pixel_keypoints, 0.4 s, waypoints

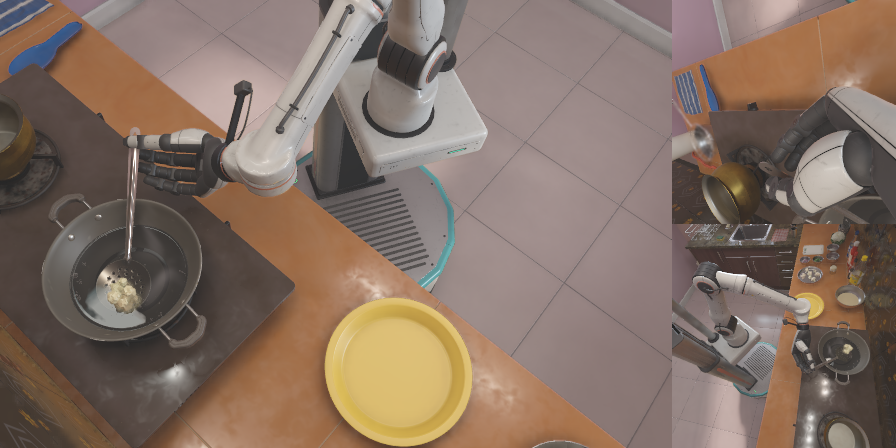R -348 -142 1035, -99 -12 7, 7 2 100, 18, tips 21 47 177, 30 87 178, 6 87 178, -18 87 173, -40 90 155. Camera 1122, 6 -47 -88

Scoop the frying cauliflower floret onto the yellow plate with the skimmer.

R369393498302379505306381489t500510500i500491500m500493500r500490500l500491500
